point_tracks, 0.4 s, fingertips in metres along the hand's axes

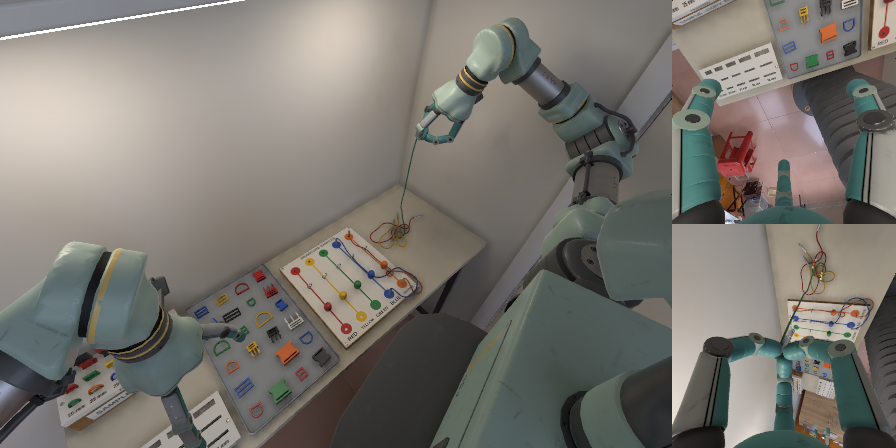R 217 -213 753, -37 49 79, 6 86 -51, 3, tips 0 -12 132, 5 5 132, -8 6 132. L -204 222 434, 1 69 73, 62 -57 54, 142, tips 0 82 147, 71 -41 147, -71 -41 147. Base. Camera 1537, -1 -69 -73
0: (456.0, 97.2, 0.659)
1: (421.8, 133.6, 0.759)
2: (423.7, 140.3, 0.747)
3 thumb: (0.000, -0.012, 0.132)
4 index: (0.005, 0.005, 0.132)
5 middle: (-0.008, 0.006, 0.132)
10: (155.4, 345.4, 0.347)
11: (237.1, 335.1, 0.478)
12: (136.8, 432.3, 0.391)
13 thumb: (0.000, 0.082, 0.147)
14 index: (0.071, -0.041, 0.147)
15 middle: (-0.071, -0.041, 0.147)
base: (0.000, 0.000, 0.000)

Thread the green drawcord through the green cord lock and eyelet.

0: (488.5, 45.3, 0.570)
1: (437.4, 87.4, 0.665)
2: (439.4, 94.3, 0.657)
3 thumb: (0.000, -0.009, 0.130)
4 index: (0.002, 0.002, 0.130)
5 middle: (-0.006, 0.003, 0.129)
10: (155.4, 345.7, 0.347)
11: (237.1, 335.3, 0.477)
12: (136.8, 432.6, 0.390)
